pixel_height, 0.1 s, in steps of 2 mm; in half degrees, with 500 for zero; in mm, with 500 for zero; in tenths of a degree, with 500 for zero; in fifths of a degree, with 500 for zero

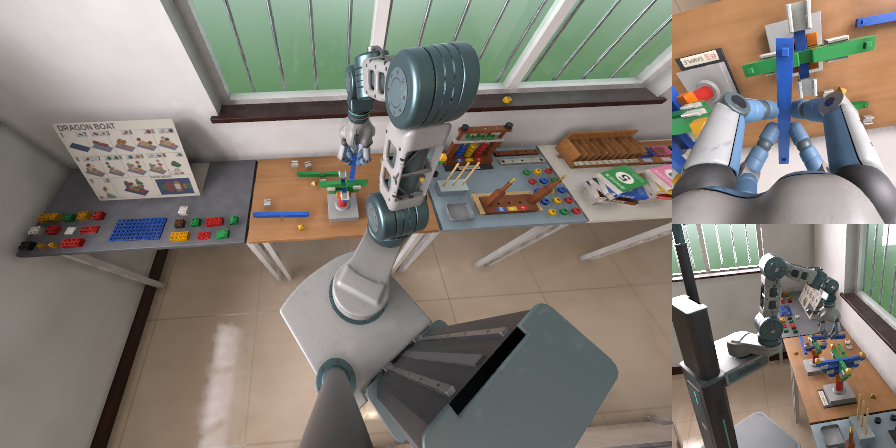R 64 568 571, 0 100 1, -60 -1 80, 21, tips 0 -20 156, 21 0 156, 0 20 156, -20 0 156. Base. Head -36 61. Camera 1531, 0 88 48, 100 0 0

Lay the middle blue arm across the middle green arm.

R347166480499486501485t500516491i475500486m500474485r526500485 B500500500
